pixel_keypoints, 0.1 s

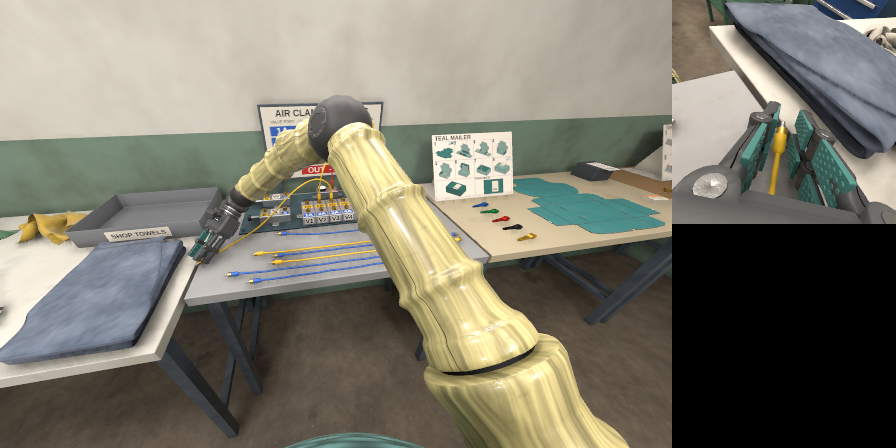R -425 97 705, -49 84 -22, -80 -33 49, 21. Base. Head -18 34. Camera 510, 0 -82 -57

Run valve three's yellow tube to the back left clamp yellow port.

R388497501366546508364543494 B500500500
